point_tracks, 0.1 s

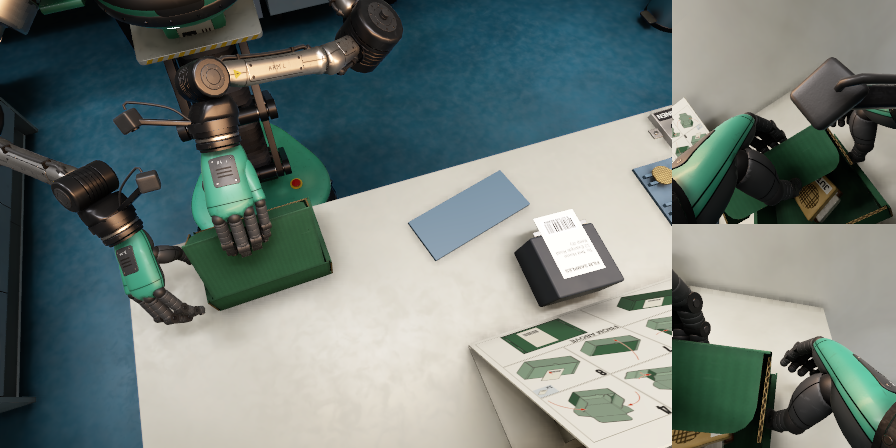R -231 104 646, 50 36 79, 8 89 -45, 63, tips 16 8 124, 21 86 125, 4 85 126, -13 86 121, -28 89 109. L -157 13 601, -2 58 82, -31 -78 55, 44, tips 15 -17 125, 21 -76 125, 4 -76 126, -13 -76 122, -28 -78 109. Base. Camera 1565, -2 -40 -92
0: (129.6, 266.5, 0.552)
1: (197.8, 262.6, 0.665)
2: (193.8, 310.7, 0.628)
3: (0.016, 0.008, 0.124)
4: (0.021, 0.086, 0.125)
5: (0.004, 0.085, 0.126)
6: (-0.013, 0.086, 0.121)
7: (-0.028, 0.089, 0.109)
10: (214.5, 179.4, 0.503)
11: (229.5, 215.4, 0.618)
12: (236.5, 248.4, 0.583)
13: (0.015, -0.017, 0.125)
14: (0.021, -0.076, 0.125)
15: (0.004, -0.076, 0.126)
16: (-0.013, -0.076, 0.122)
17: (-0.028, -0.078, 0.109)
base: (0.000, 0.000, 0.000)

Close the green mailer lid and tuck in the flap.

0: (136.2, 269.0, 0.567)
1: (201.0, 265.1, 0.682)
2: (196.9, 313.8, 0.642)
3: (0.005, 0.004, 0.123)
5: (0.004, 0.086, 0.126)
7: (-0.028, 0.088, 0.109)
10: (216.1, 171.4, 0.544)
11: (232.6, 215.1, 0.653)
12: (237.6, 242.6, 0.612)
13: (0.015, -0.018, 0.124)
